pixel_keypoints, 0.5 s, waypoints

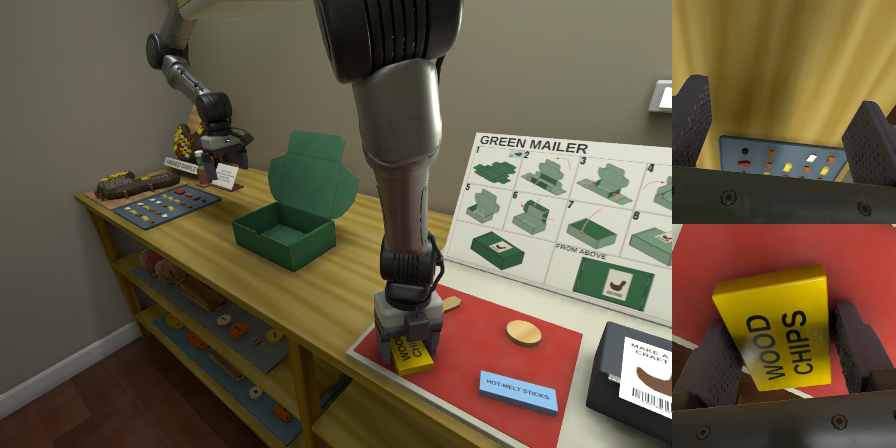R 117 202 578, 8 89 45, 98 -15 12, 67. L -313 -157 1011, 8 89 45, -65 39 -65, 94. Base. Camera 478, -7 -89 -45

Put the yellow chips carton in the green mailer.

R570593500545687501592673500 L383355500374427497409410503 B500500500
